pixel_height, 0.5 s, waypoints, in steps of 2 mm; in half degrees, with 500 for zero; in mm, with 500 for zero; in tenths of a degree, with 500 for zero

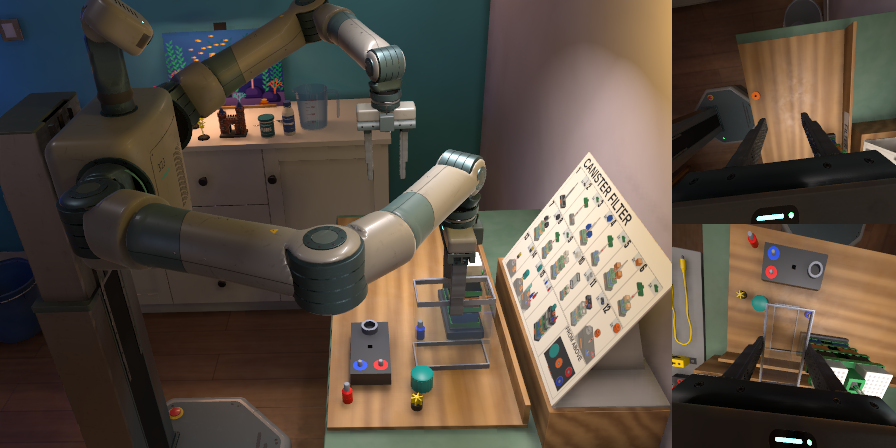R 180 749 949, -1 100 0, 1 0 100, 72. L 81 670 1317, 0 100 0, 100 0 -1, 63. Base. Camera 1720, -3 52 85, 100 5 0

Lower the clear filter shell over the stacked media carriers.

R452287494500500500498 L385172525500500500500 B500500500
